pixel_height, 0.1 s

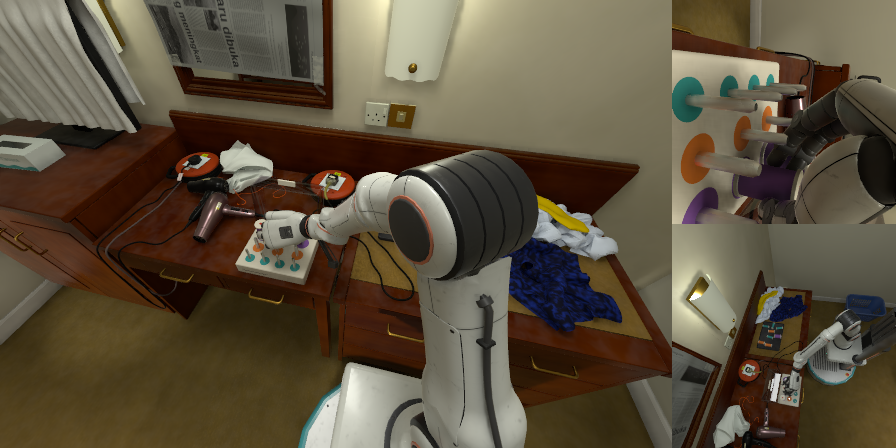R -182 656 556, -22 65 73, -96 0 -29, 31, tips 22 40 177, 34 93 178, 8 92 178, -15 61 79, -31 60 72. Base. Head 13 48. Camera 747, 0 74 67, 100 0 0

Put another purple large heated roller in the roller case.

R280231090500500500485t501505499i499498499m500498499r500501500l501499500 B500500500
